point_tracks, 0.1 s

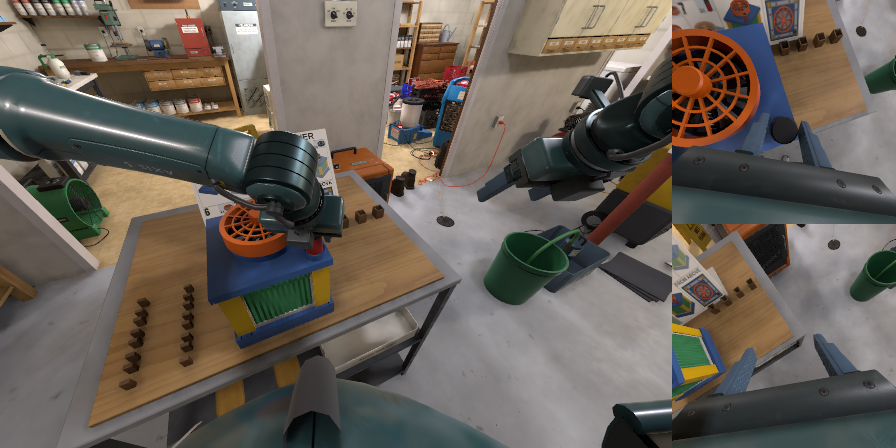R 289 -51 391, -3 27 96, 100 -3 4, 80. L -40 19 427, 5 33 94, 99 7 -8, 41. Base. Head -4 41. Camera 550, 0 -75 -66
0: (586.9, 151.2, 0.276)
1: (480.9, 193.0, 0.389)
2: (539.5, 191.7, 0.393)
10: (299.7, 207.4, 0.313)
11: (329.5, 234.7, 0.424)
12: (295.8, 232.1, 0.429)
base: (0.000, 0.000, 0.000)
head: (-0.067, 0.720)

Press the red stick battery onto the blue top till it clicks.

0: (586.6, 151.4, 0.276)
1: (480.8, 193.1, 0.390)
2: (539.4, 191.8, 0.394)
10: (299.4, 207.6, 0.314)
11: (330.1, 234.9, 0.424)
12: (295.1, 232.3, 0.429)
